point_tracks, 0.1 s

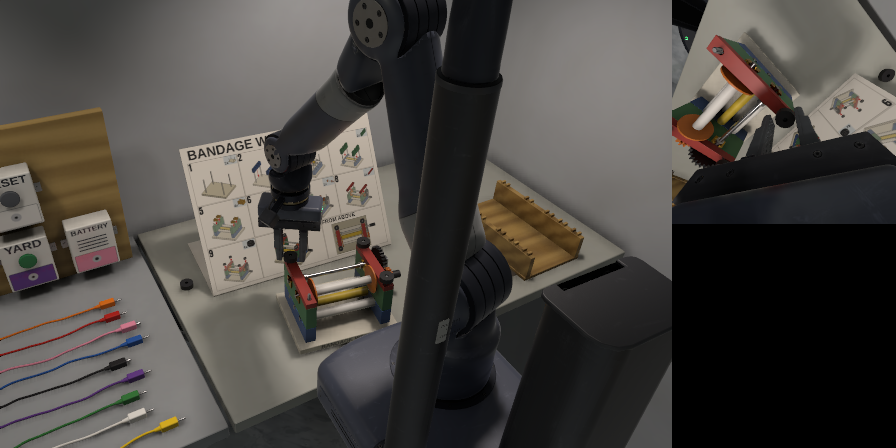R -84 55 1138, -3 81 59, -100 -8 4, 31. Base. Camera 851, 4 -81 -59
0: (289.7, 199.5, 1.067)
1: (303.8, 253.5, 1.137)
2: (276.7, 251.3, 1.139)
base: (0.000, 0.000, 0.000)

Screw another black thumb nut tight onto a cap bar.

0: (289.7, 199.6, 1.068)
1: (300.8, 250.2, 1.145)
2: (279.8, 254.6, 1.132)
